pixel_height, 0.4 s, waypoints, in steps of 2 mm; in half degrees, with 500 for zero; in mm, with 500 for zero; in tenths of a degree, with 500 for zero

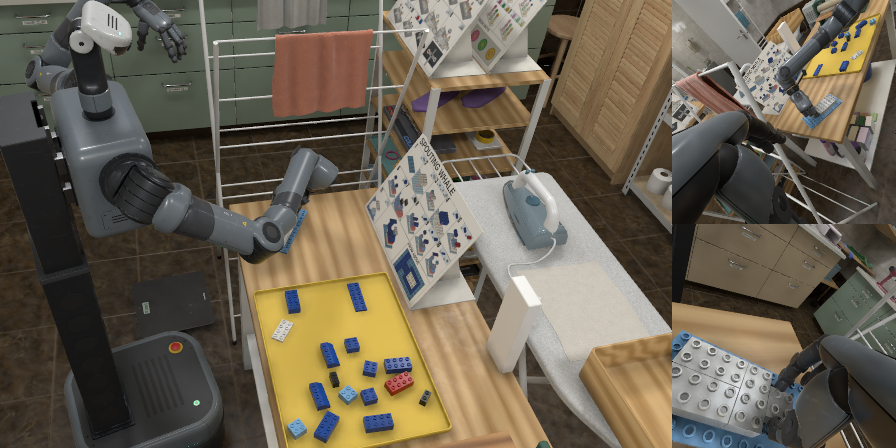R -59 1302 1430, 0 100 0, -87 0 49, 14, tips 16 25 123, 25 65 124, 6 45 64, -14 43 57. L -437 924 1670, 1 100 0, -93 0 38, 96, tips 17 13 122, 29 -106 123, 6 -107 125, -18 -107 121. Base. Camera 2129, 5 68 73, 100 -7 0

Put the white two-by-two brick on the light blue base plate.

R285213415500500500501t500499500i500501500m500500500r500500499 L159051602500500500500 B500500501
